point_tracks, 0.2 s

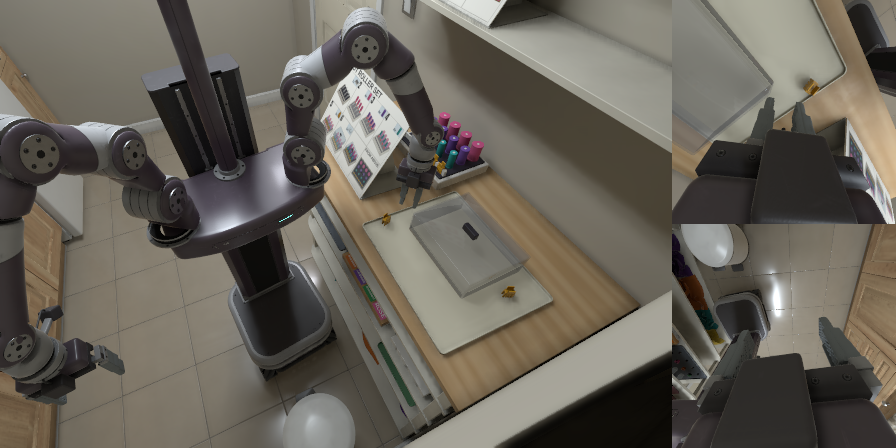R -479 305 649, 0 61 79, -86 41 -31, 94. L 215 -68 979, -5 72 69, -91 -32 26, 28. Base. Camera 840, 0 -62 -79
0: (46.8, 362.4, 0.554)
1: (120.1, 364.2, 0.667)
2: (56.2, 396.7, 0.631)
10: (417.3, 165.5, 0.896)
11: (400.3, 197.4, 0.985)
12: (416.2, 202.3, 0.973)
base: (0.000, 0.000, 0.000)

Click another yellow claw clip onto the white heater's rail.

0: (47.0, 362.4, 0.554)
1: (120.2, 364.2, 0.667)
2: (56.3, 396.7, 0.631)
10: (410.9, 167.7, 0.902)
11: (393.9, 198.0, 0.994)
12: (408.6, 204.7, 0.978)
